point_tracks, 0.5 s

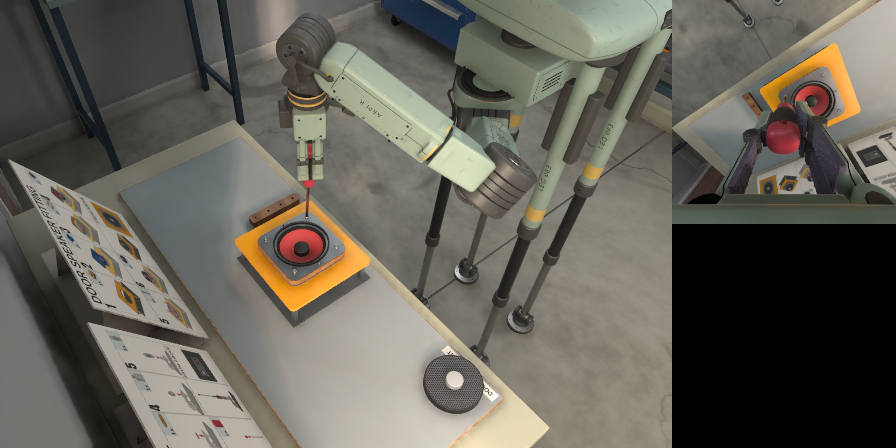R -48 -109 999, -2 62 78, 11 78 -61, 28. Base. Camera 921, 0 -66 -75
0: (306.8, 110.3, 0.905)
1: (307.1, 152.8, 1.014)
2: (309.4, 172.0, 0.984)
base: (0.000, 0.000, 0.000)

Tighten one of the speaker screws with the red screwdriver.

0: (307.6, 107.8, 0.898)
1: (303.2, 152.3, 1.004)
2: (312.6, 166.7, 0.983)
